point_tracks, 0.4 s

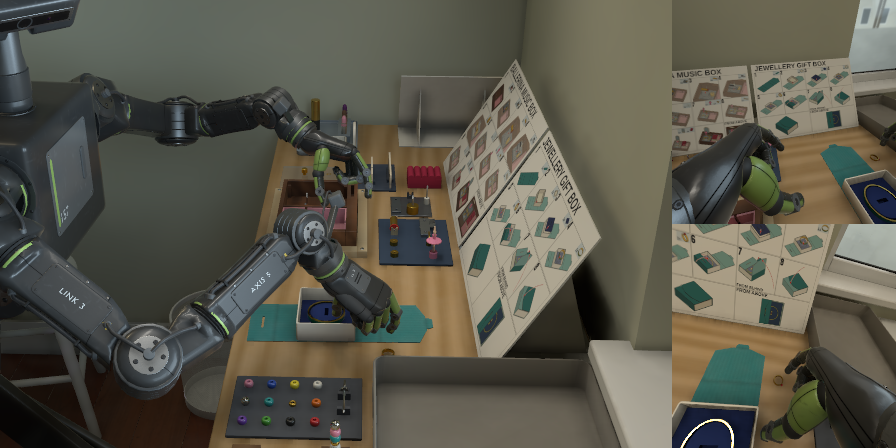R 49 156 1498, -1 65 76, 93 28 -22, 54, tips 15 -3 125, 15 89 123, 6 43 74, -10 40 66, -22 39 60. L 19 -53 1713, 18 98 -13, -98 18 0, 44, tips 15 -6 124, 15 -88 125, 6 -43 74, -10 -40 66, -21 -39 59. Base. Camera 900, 0 -89 -46
0: (367.7, 273.8, 1.407)
1: (343.5, 311.8, 1.506)
2: (386.4, 325.5, 1.490)
3: (0.015, -0.003, 0.125)
4: (0.015, 0.089, 0.123)
5: (0.006, 0.043, 0.074)
6: (-0.010, 0.040, 0.066)
7: (-0.022, 0.039, 0.060)
10: (333.3, 132.8, 1.728)
11: (328.1, 197.9, 1.713)
12: (362.0, 191.6, 1.713)
13: (0.015, -0.006, 0.124)
14: (0.015, -0.088, 0.125)
15: (0.006, -0.043, 0.074)
16: (-0.010, -0.040, 0.066)
17: (-0.021, -0.039, 0.059)
base: (0.000, 0.000, 0.000)

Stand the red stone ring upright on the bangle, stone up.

0: (360.2, 280.3, 1.403)
1: (357.7, 317.9, 1.505)
2: (384.1, 328.9, 1.483)
3: (0.016, 0.015, 0.107)
4: (0.017, 0.072, 0.107)
7: (-0.021, 0.039, 0.060)
10: (333.3, 132.8, 1.728)
11: (328.0, 197.9, 1.713)
12: (362.0, 191.6, 1.713)
